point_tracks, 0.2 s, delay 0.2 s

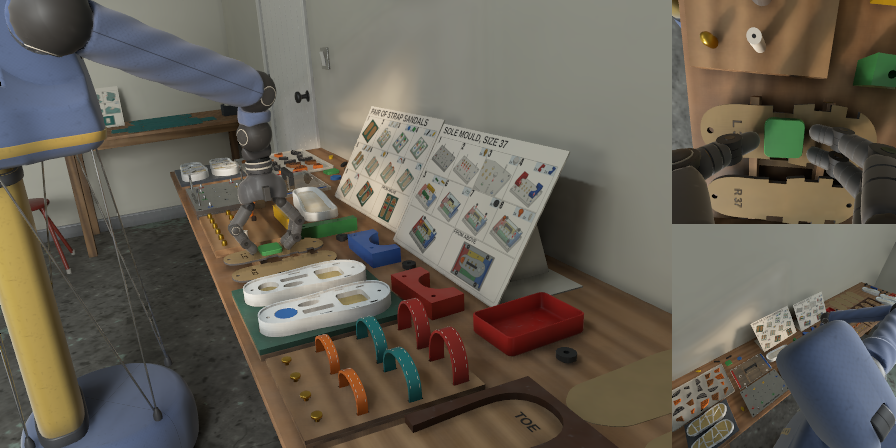R -155 52 1353, 9 95 31, 93 -19 31, 59, tips 0 -41 167, 15 40 168, -15 40 168. Base. Camera 474, -9 -94 -32
0: (262.2, 195.8, 1.316)
1: (252.5, 248.5, 1.341)
2: (285.0, 241.6, 1.366)
3: (0.000, -0.041, 0.167)
4: (0.015, 0.040, 0.168)
5: (-0.015, 0.040, 0.168)
base: (0.000, 0.000, 0.000)

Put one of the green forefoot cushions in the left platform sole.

0: (262.6, 196.8, 1.318)
1: (255.4, 248.9, 1.345)
2: (283.1, 242.9, 1.366)
3: (0.000, -0.037, 0.160)
4: (0.015, 0.032, 0.160)
5: (-0.015, 0.033, 0.160)
